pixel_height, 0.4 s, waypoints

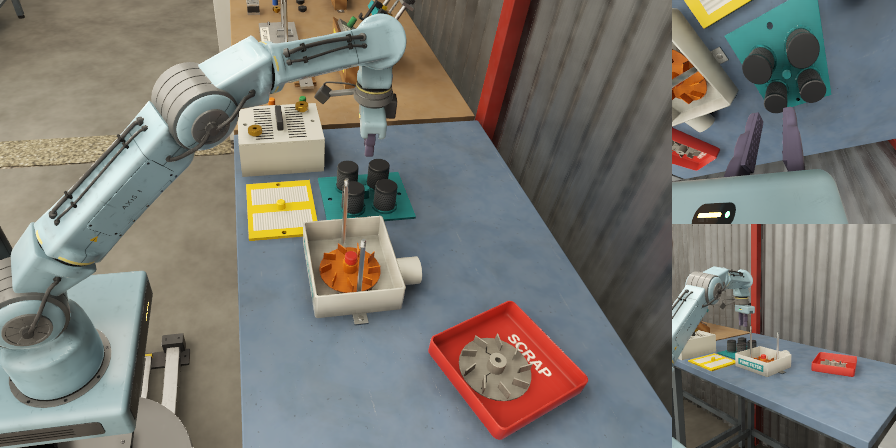R 80 567 847, -1 100 0, 0 0 100, 25. Base. Camera 715, 2 68 73, 100 -3 0

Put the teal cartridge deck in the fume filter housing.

R366154103500481499500 B500500500
